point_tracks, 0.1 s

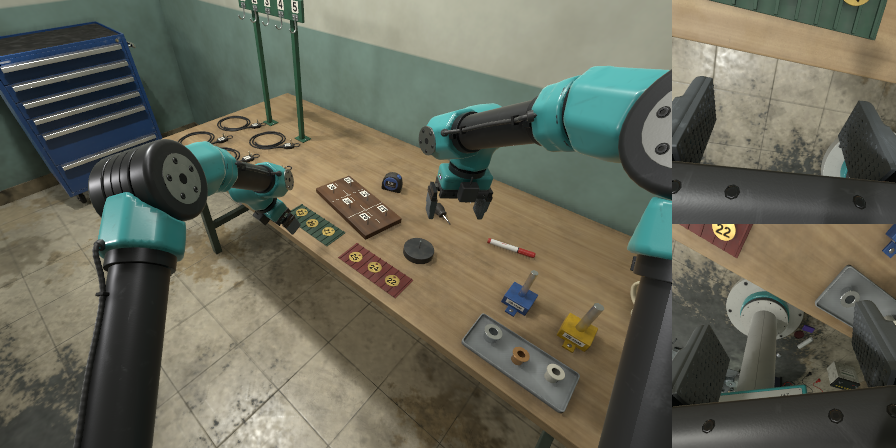R 257 -31 751, 0 74 67, 100 1 -1, 94. L -157 -13 1003, 30 44 85, 74 45 -50, 94. Camera 768, 0 -74 -67
0: (467.7, 161.2, 0.670)
1: (427.2, 208.6, 0.751)
2: (479.8, 209.0, 0.750)
10: (261.0, 197.8, 0.902)
11: (294.5, 227.3, 0.975)
12: (268.3, 209.9, 1.032)

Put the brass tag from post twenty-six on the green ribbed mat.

done
